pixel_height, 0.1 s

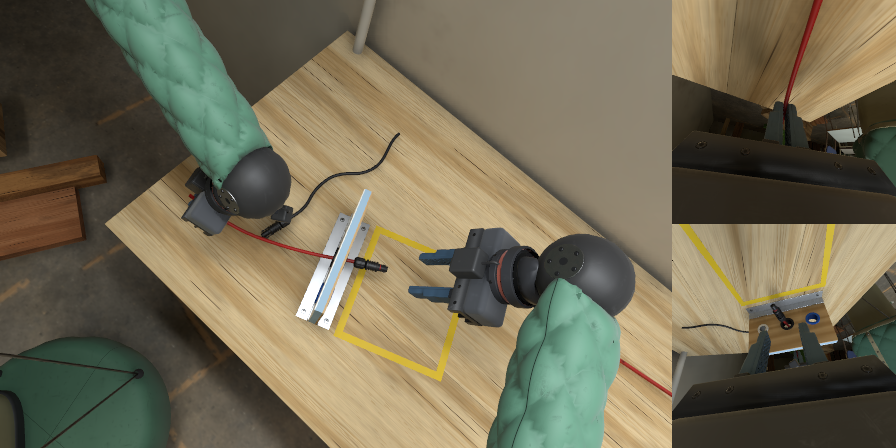R 199 566 137, -49 85 19, -37 0 -93, 40. L -133 655 268, -47 86 21, -43 -1 -90, 5. Camera 717, 12 93 34, 99 -13 0

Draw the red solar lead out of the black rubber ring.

R423275151 L191198062500500500495
